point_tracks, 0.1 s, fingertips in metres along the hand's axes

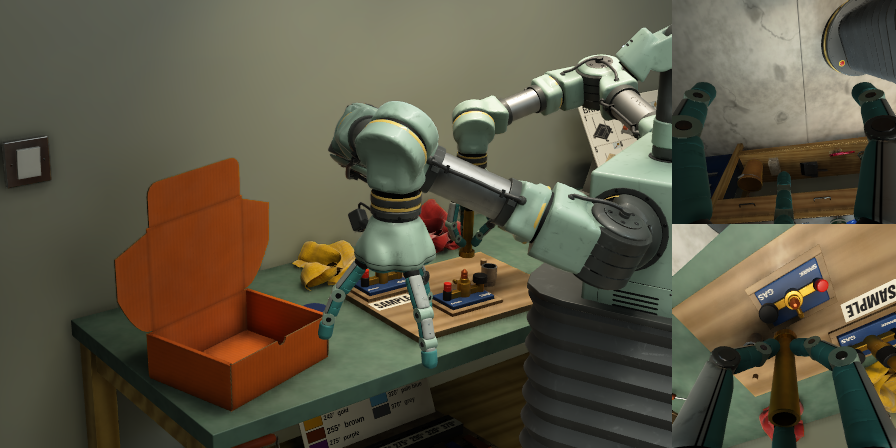R 265 29 2242, 0 94 34, -91 -14 39, 14, tips 0 -14 146, 13 8 146, -14 9 146. L 70 130 1364, 0 94 33, 53 -28 80, 142, tips 0 82 147, 71 -41 147, -71 -41 147. Base. Camera 913, 0 -94 -33
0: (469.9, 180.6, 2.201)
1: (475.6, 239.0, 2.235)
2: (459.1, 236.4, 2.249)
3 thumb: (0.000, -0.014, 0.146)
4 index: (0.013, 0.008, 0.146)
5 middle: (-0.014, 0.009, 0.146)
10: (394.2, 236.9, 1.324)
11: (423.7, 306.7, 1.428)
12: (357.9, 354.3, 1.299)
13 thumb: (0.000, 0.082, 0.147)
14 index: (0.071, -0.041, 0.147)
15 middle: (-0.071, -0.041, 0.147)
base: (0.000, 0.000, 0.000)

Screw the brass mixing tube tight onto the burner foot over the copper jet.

0: (467.7, 185.3, 2.162)
1: (469.9, 243.9, 2.200)
2: (459.8, 243.1, 2.204)
3 thumb: (0.000, -0.001, 0.140)
4 index: (-0.002, -0.001, 0.137)
5 middle: (0.002, -0.001, 0.136)
10: (394.0, 237.4, 1.323)
11: (423.5, 307.1, 1.428)
12: (357.6, 354.9, 1.298)
